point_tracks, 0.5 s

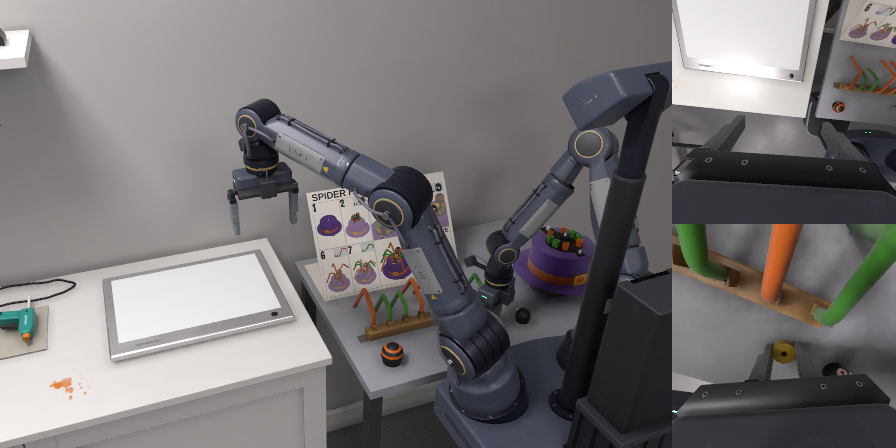R 404 252 1646, 0 87 50, 68 -36 64, 30. L -146 -3 1307, 0 87 49, 93 -19 33, 110. Base. Camera 1048, 0 -87 -50
0: (496.2, 281.8, 1.586)
1: (485.2, 324.2, 1.630)
2: (495.2, 315.3, 1.662)
10: (260.9, 168.6, 1.248)
11: (294.0, 215.8, 1.329)
12: (233.5, 227.5, 1.286)
base: (0.000, 0.000, 0.000)

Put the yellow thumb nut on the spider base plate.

0: (497.2, 276.2, 1.579)
1: (489.5, 316.3, 1.632)
2: (493.4, 312.7, 1.645)
10: (261.0, 168.6, 1.248)
11: (294.1, 215.8, 1.329)
12: (233.6, 227.4, 1.286)
